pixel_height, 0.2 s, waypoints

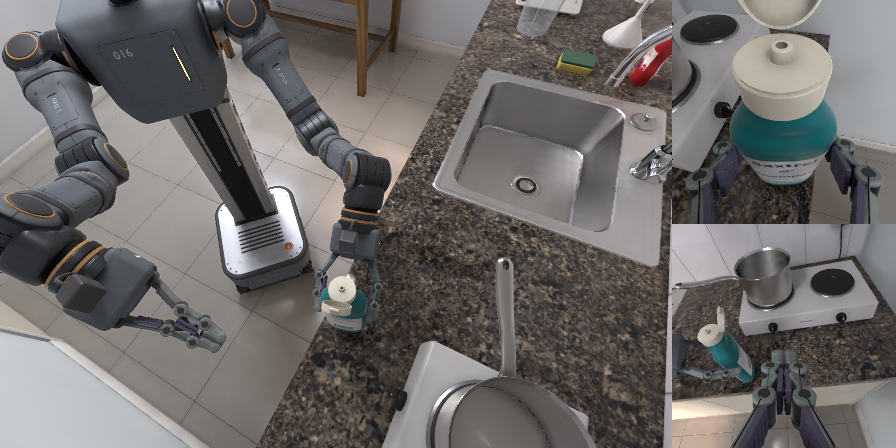R -179 398 77, 74 58 -34, -52 17 -84, 0. L -20 550 151, -19 57 -80, -97 -1 23, 74. Camera 692, -5 86 50, 100 6 0

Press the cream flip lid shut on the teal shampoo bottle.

R222356273482500489501 L328333134500523500482
